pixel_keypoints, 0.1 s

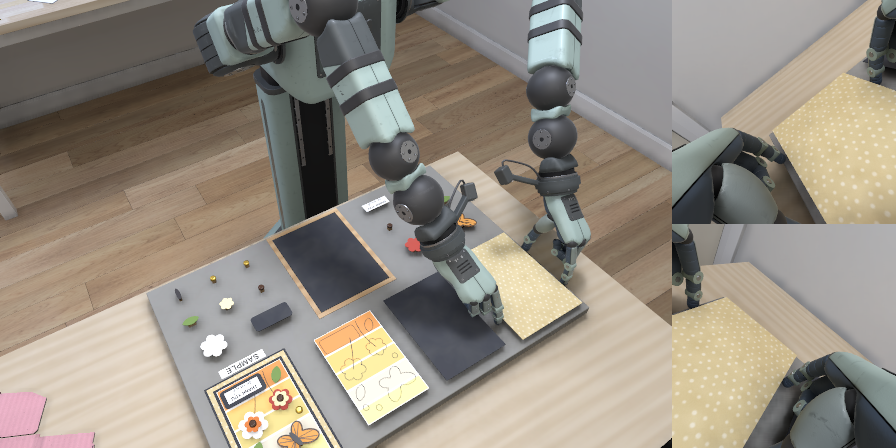R 220 117 818, 26 56 79, 51 61 -61, 48, tips 13 -2 104, 13 81 106, 5 37 62, -9 34 55. L 341 62 862, -17 76 62, -51 -61 61, 48, tips 13 2 104, 13 -81 106, 5 -36 62, -9 -34 56. Base. Camera 1516, -5 -68 -73

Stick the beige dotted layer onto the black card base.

R638553501628590499656633503t500500500i500500500m500500501r500499500 L740471499692538498721576501t500499500i500500500m500500501r500500500 B500500500
